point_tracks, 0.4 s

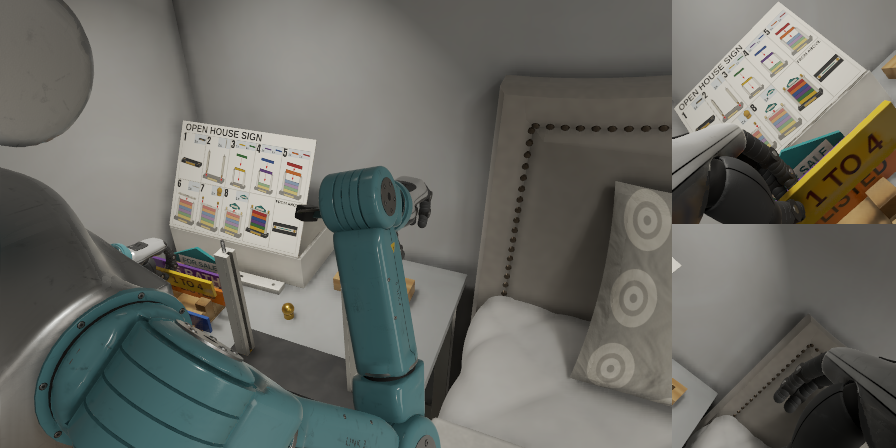R 105 16 746, 22 63 75, 47 -74 48, 49, tips 15 15 124, 24 78 125, 7 78 126. L -401 114 1214, 19 61 77, -38 77 -52, 4, tips 15 -38 124, 24 -56 125, 7 -56 125. Base. Camera 1613, -6 -83 -55
0: (395.8, 176.9, 0.656)
1: (397.2, 252.0, 0.729)
2: (416.3, 216.8, 0.762)
3: (0.015, 0.015, 0.124)
4: (0.024, 0.078, 0.125)
5: (0.007, 0.078, 0.126)
10: (142.0, 241.6, 1.122)
11: (163.5, 275.2, 1.208)
12: (169.0, 267.1, 1.220)
13: (0.015, -0.038, 0.124)
14: (0.024, -0.056, 0.125)
15: (0.007, -0.056, 0.125)
base: (0.000, 0.000, 0.000)

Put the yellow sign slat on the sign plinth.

0: (395.8, 176.9, 0.656)
1: (397.1, 252.1, 0.729)
2: (416.4, 216.6, 0.762)
4: (0.023, 0.079, 0.125)
5: (0.007, 0.079, 0.126)
10: (146.3, 227.4, 1.092)
11: (168.2, 262.6, 1.178)
12: (173.0, 255.7, 1.189)
13: (0.016, -0.051, 0.119)
14: (0.023, -0.051, 0.123)
15: (0.006, -0.051, 0.123)
